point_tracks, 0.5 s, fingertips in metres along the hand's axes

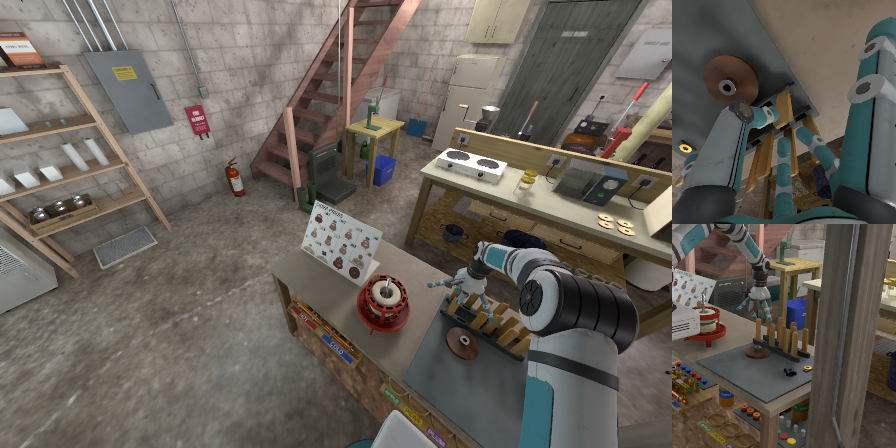R 485 284 877, 0 75 66, 62 -51 59, 32, tips 0 -24 146, 111 -36 131, 14 19 147, -14 19 147, -112 -36 129. Base. Camera 954, 0 -75 -66
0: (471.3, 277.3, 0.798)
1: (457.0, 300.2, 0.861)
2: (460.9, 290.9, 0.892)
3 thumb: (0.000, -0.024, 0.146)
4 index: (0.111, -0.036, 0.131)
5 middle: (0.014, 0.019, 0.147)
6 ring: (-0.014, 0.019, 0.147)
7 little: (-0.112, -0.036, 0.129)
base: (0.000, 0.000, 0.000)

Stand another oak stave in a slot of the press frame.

0: (468.4, 281.1, 0.811)
1: (455.5, 302.0, 0.880)
2: (458.1, 295.7, 0.900)
3 thumb: (0.000, -0.014, 0.146)
4 index: (0.113, -0.037, 0.128)
5 middle: (0.009, 0.011, 0.147)
6 ring: (-0.009, 0.012, 0.147)
7 little: (-0.112, -0.037, 0.130)
